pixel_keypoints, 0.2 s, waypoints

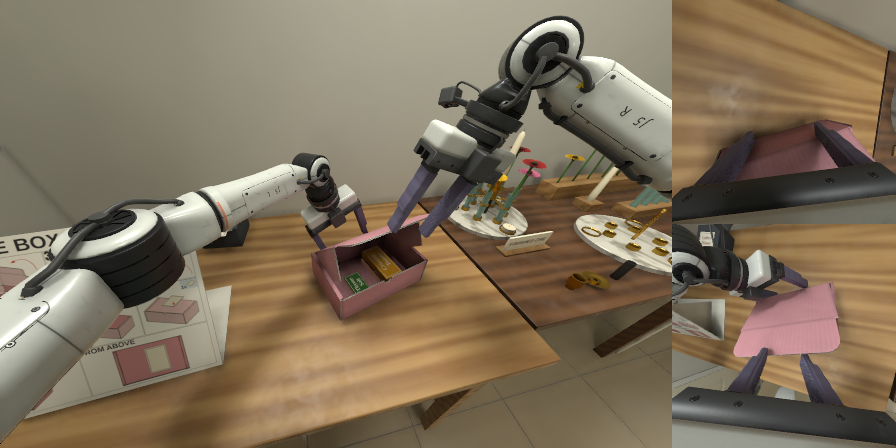R 135 4 403, -34 73 59, 92 14 36, 60. L 30 52 629, 30 61 73, 83 -54 11, 110. Camera 488, 0 -79 -62

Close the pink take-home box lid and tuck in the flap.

R617415503555498503591506502 L497486500529508500491546500
